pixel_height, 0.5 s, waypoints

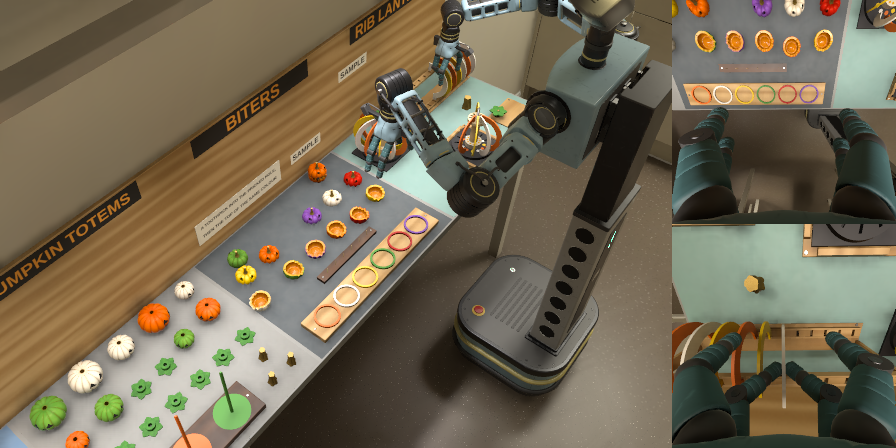R 344 1368 1879, 0 100 0, -63 0 -77, 87, tips 19 -52 131, 19 51 131, -19 8 130, -19 -9 129. L 118 1174 1262, 0 100 0, 64 0 76, 112, tips 19 66 131, 19 -66 131, -19 -66 131, -19 66 131. Base. Camera 1514, -1 75 66, 100 2 0

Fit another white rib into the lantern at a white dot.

R455043273500484500499i500500500m500495498r500505498 L389155339 B500500500
